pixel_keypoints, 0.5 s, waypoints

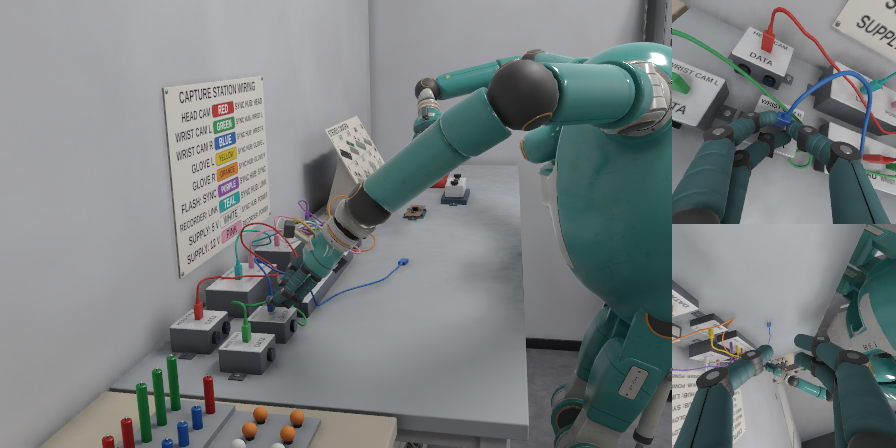R 246 -174 1819, -3 83 -56, 92 -20 -34, 23, tips 0 -21 145, 12 19 147, -12 19 147. L -98 124 1211, -65 67 36, -1 -48 88, 1, tips 0 11 145, 12 -15 146, -12 1 143. Base. Camera 1275, -3 -97 -24

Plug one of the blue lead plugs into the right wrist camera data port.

R592346500587400499600395501t500501499i500500500m500500500 L487537500443599502442612497t500504500i500496500m500496500
